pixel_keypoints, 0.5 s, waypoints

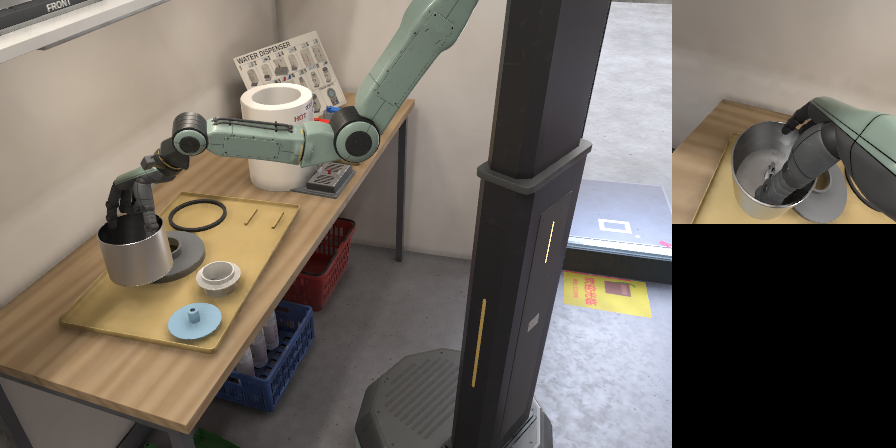R -449 7 1283, -16 96 25, -86 -26 44, 70, tips 25 -9 148, 26 107 151, 8 52 90, -13 48 80. Base. Camera 1683, -4 -83 -55

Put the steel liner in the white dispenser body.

R339355530354442525316426533t501481493i501517497m500500500r500500500
